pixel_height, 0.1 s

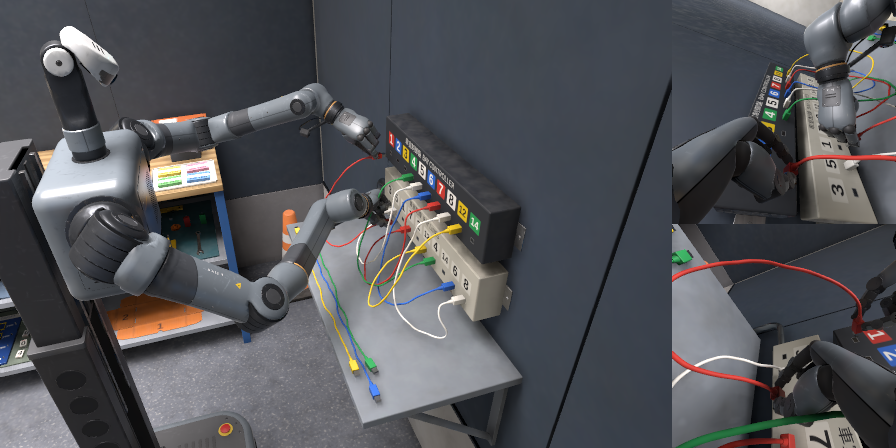R 107 748 1152, 59 79 18, 5 -26 96, 2, tips 15 33 123, 25 59 125, 6 45 63, -14 43 56. L 80 587 1248, 59 80 14, -55 26 80, 2, tips 17 -34 123, 25 -60 124, 6 -45 64, -14 -42 57. Base. Camera 870, -2 55 84, 100 4 0

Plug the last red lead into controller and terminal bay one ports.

R384219122500500500498t503514496i499486494m500500500r500500500 L372151284500500500498t504487496i499512495m500500500r500500500 B500500500
